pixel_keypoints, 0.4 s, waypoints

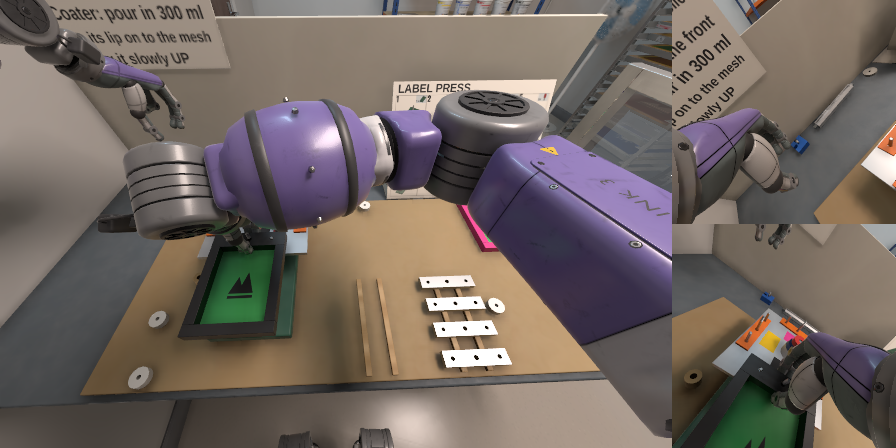R -158 28 412, 0 67 74, -5 -74 67, 24, tips 16 28 124, 24 67 125, 7 67 125, -10 43 56. L -363 -206 480, 0 64 77, -22 75 -63, 38, tips 15 -20 125, 24 -74 125, 6 -74 126, -10 -41 66. Base. Head -3 50. Camera 463, 0 -65 -76

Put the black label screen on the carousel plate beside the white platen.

R391448512413533522416515497t502521493i499490498m499490496r500500500 L292256500320367496341345504t500500500i500500500m500500500r500500500 B500500500
